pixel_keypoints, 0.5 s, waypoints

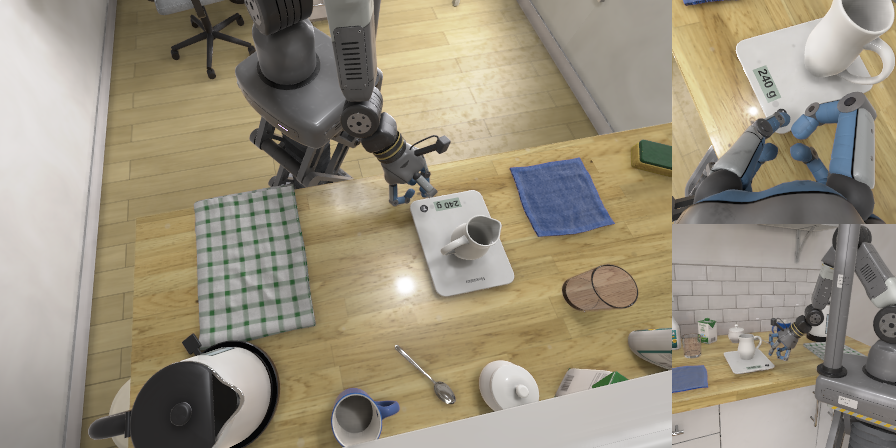R 183 -65 664, 61 54 58, -71 70 9, 6, tips 0 0 123, 19 0 91, 0 19 91, -19 0 91. Camera 670, 0 -37 -93

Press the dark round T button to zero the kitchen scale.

R539352414577411424567426424t500500499i500500500m500500500r500500500
